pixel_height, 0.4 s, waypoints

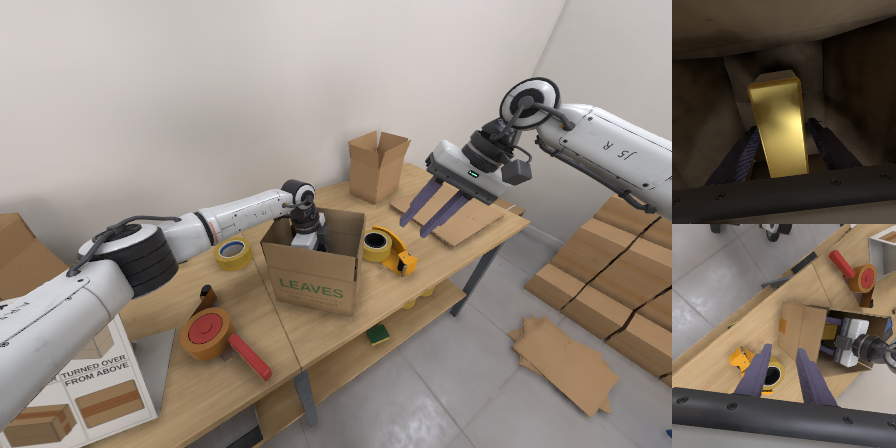R 169 307 376, -40 91 10, -89 -41 21, 40. L -41 525 430, 17 98 -4, 22 0 97, 78. Base. Camera 589, 0 63 78, 100 0 0

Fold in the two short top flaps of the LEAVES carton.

R414224282 L318229223500500500500 B500500500
